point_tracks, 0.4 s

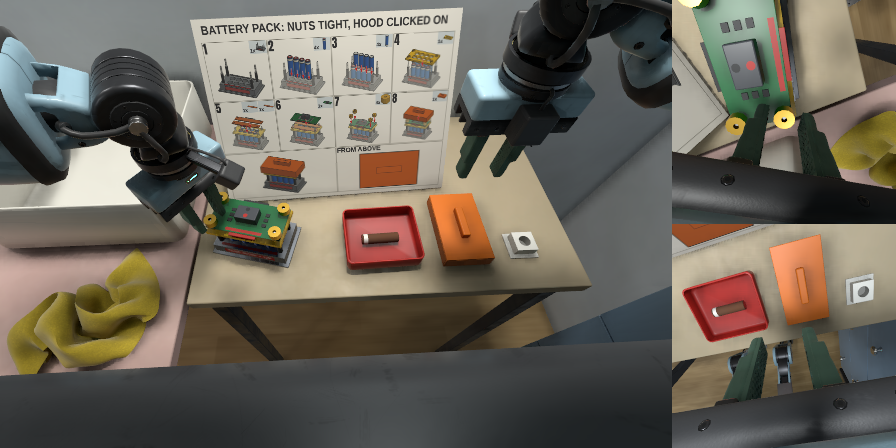R 188 -75 405, -1 53 85, 100 -4 3, 35. L -198 -12 484, 0 53 85, -57 70 -44, 30. Base. Head -3 58. Camera 1298, 0 -54 -84
0: (529.9, 80.1, 0.303)
1: (459.4, 166.0, 0.404)
2: (501.3, 164.4, 0.406)
10: (173.2, 161.2, 0.382)
11: (194.9, 226.6, 0.473)
12: (218.8, 204.6, 0.495)
base: (0.000, 0.000, 0.000)
head: (-0.051, 1.006)

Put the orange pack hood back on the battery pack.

0: (513.8, 136.3, 0.386)
1: (458.5, 196.0, 0.486)
2: (493.4, 194.5, 0.488)
10: (145.2, 124.4, 0.333)
11: (173.9, 206.4, 0.423)
12: (204.2, 180.6, 0.447)
head: (-0.050, 1.004)
